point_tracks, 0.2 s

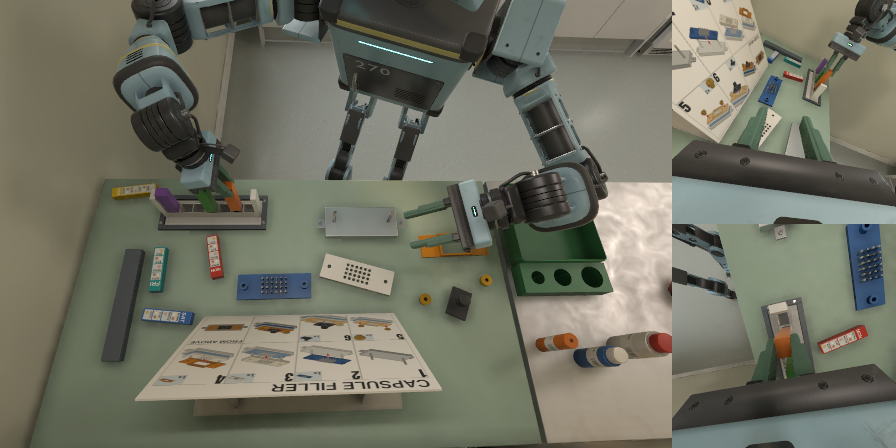R -237 -81 752, 21 39 90, 3 91 -40, 19. L 143 10 633, -90 24 35, -15 -95 27, 46. Base. Camera 799, 6 -41 -91
0: (193.8, 154.4, 0.644)
1: (226.7, 178.0, 0.760)
2: (224.9, 193.7, 0.744)
10: (482.5, 211.5, 0.591)
11: (409.4, 211.2, 0.642)
12: (417.2, 245.8, 0.625)
base: (0.000, 0.000, 0.000)

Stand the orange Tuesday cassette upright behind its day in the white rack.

0: (195.1, 154.8, 0.646)
1: (227.4, 179.2, 0.761)
2: (225.9, 192.9, 0.747)
10: (482.5, 211.5, 0.591)
11: (409.5, 211.2, 0.642)
12: (417.3, 245.9, 0.625)
